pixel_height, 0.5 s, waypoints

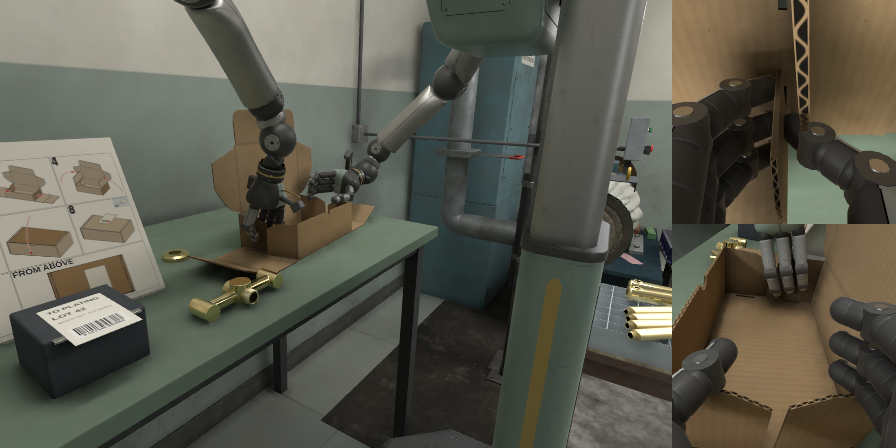R -29 239 1116, -54 14 -83, -83 -23 50, 59, tips 0 -40 145, 23 37 146, 0 37 147, -23 37 146. L -174 298 916, -24 96 16, -55 0 -84, 0, tips 0 6 143, 23 -11 148, 0 -8 146, -23 -5 145. Base. Camera 336, 1 28 96, 100 -2 0

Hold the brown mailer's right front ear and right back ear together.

R323199082497500494500t500501500i500500500m500499500r500500500 L256238031499500499501t500478487i500517492m500514494r500512495 B500499500
